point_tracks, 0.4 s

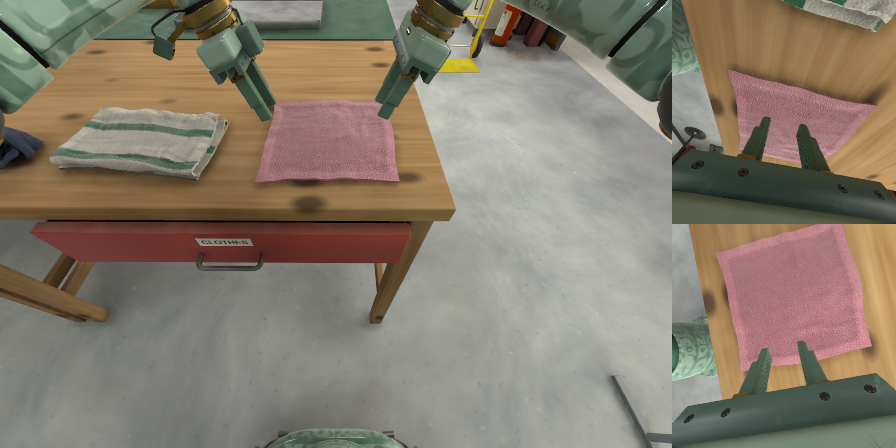R 86 -213 460, -38 54 75, 0 -81 58, 38. L -123 -209 460, 35 57 75, 1 -80 60, 38. Base. Head 0 54. Camera 1144, 0 -58 -81
0: (427.6, 27.3, 0.370)
1: (385.4, 111.5, 0.443)
2: (381.9, 93.9, 0.477)
10: (218.7, 28.3, 0.370)
11: (267.7, 96.4, 0.477)
12: (262.2, 113.6, 0.443)
base: (0.000, 0.000, 0.000)
head: (0.001, 0.951)

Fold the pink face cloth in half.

0: (413.4, 26.7, 0.393)
1: (374.3, 106.1, 0.467)
2: (372.0, 89.4, 0.500)
10: (231.4, 26.6, 0.393)
11: (276.5, 90.9, 0.500)
12: (272.0, 107.4, 0.466)
head: (0.002, 0.951)
